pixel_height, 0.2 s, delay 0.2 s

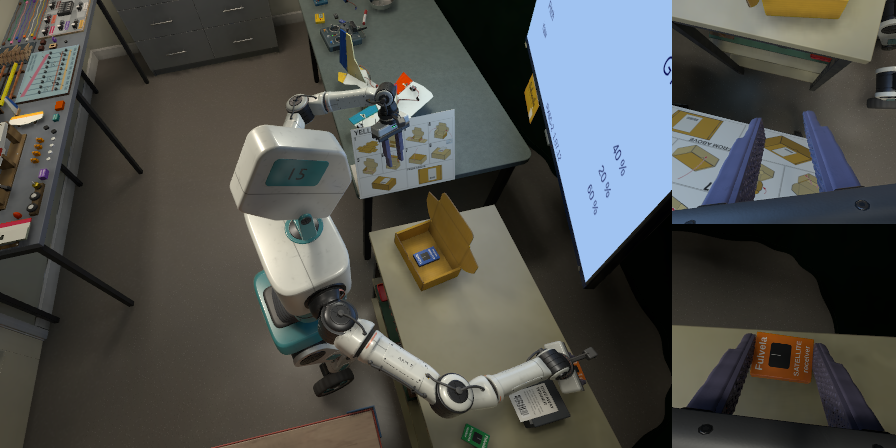R 639 1250 204, 61 79 7, 12 0 -99, 58. L 143 1084 909, 15 96 -25, -83 -1 -55, 40. Base. Camera 1303, -6 86 51, 100 7 0

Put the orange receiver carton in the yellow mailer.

R552351076500472500495 L394159219 B500500500
